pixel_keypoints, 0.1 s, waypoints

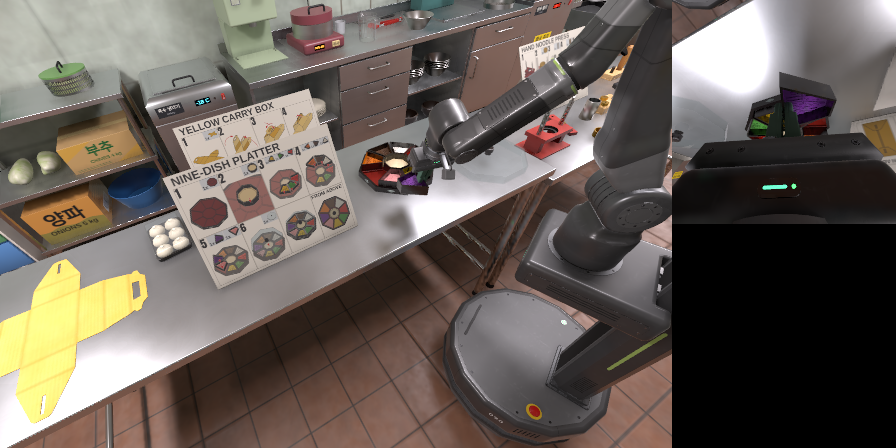R 246 -133 881, -2 41 91, -97 20 -11, 2. Base. Camera 670, -7 -69 -72

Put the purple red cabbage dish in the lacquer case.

R582384514580423509575422514 B500499500
